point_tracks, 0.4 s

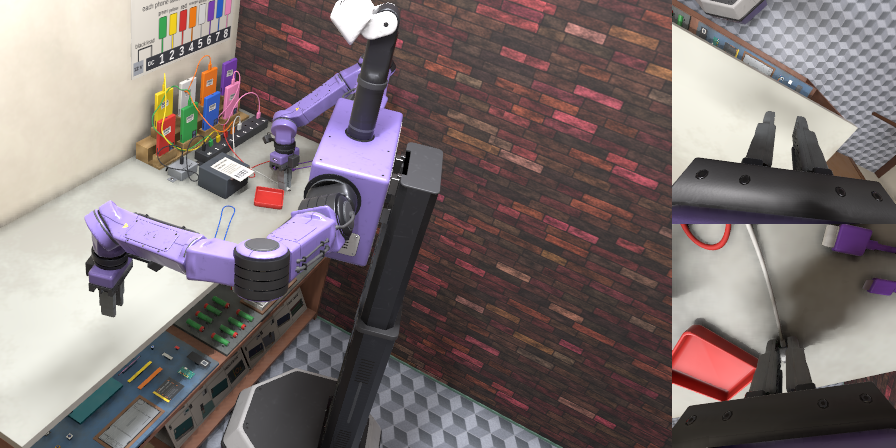R -167 -129 2141, -4 85 53, 58 -41 71, 12. L -459 166 1350, -18 78 59, -17 57 -80, 24. Base. Camera 1215, 18 -78 -59
0: (283.8, 150.0, 2.078)
1: (280.6, 185.2, 2.130)
2: (286.8, 181.6, 2.152)
10: (110.0, 260.0, 1.279)
11: (106.6, 311.1, 1.332)
12: (116.1, 296.8, 1.368)
base: (0.000, 0.000, 0.000)

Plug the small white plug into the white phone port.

0: (284.3, 124.1, 2.059)
1: (281.9, 159.4, 2.116)
2: (285.8, 157.3, 2.130)
10: (110.0, 260.0, 1.279)
11: (106.5, 311.0, 1.332)
12: (116.1, 296.7, 1.368)
